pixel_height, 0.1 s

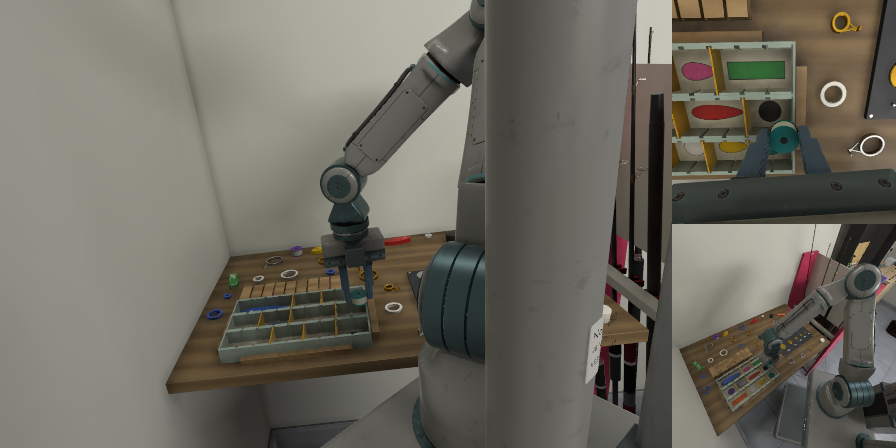R -9 417 718, 0 100 0, 100 0 8, 31. Base. Camera 485, -4 35 93, 99 12 0

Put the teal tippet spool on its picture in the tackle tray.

R351307059500506500498 B500500500
